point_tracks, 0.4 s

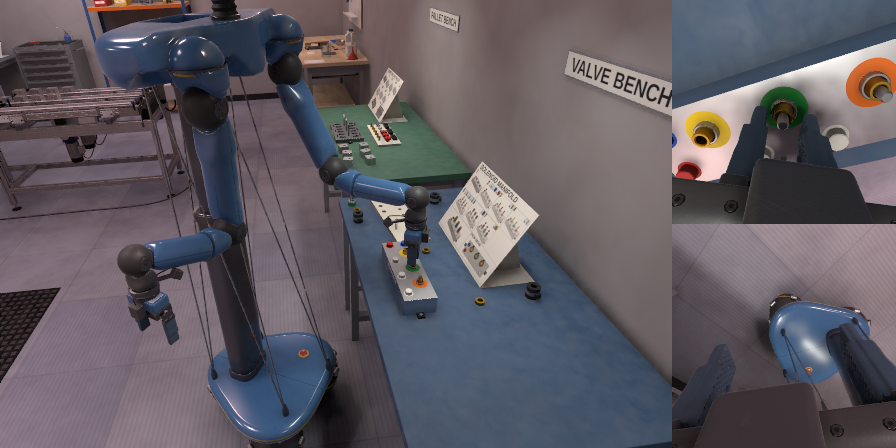R -454 274 1135, 3 85 52, -88 -23 42, 94. L 254 113 1463, 3 85 52, -37 49 -79, 30. Base. Camera 959, -3 -86 -52
0: (145.7, 293.8, 1.073)
1: (173.6, 337.4, 1.111)
2: (142.1, 322.8, 1.159)
10: (414.2, 226.2, 1.401)
11: (410.4, 261.4, 1.444)
12: (413.9, 253.0, 1.483)
base: (0.000, 0.000, 0.000)

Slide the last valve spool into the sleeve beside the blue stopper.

0: (145.6, 293.7, 1.073)
1: (173.6, 337.4, 1.111)
2: (142.1, 322.7, 1.159)
10: (413.4, 206.8, 1.399)
11: (409.4, 242.6, 1.441)
12: (413.0, 234.8, 1.481)
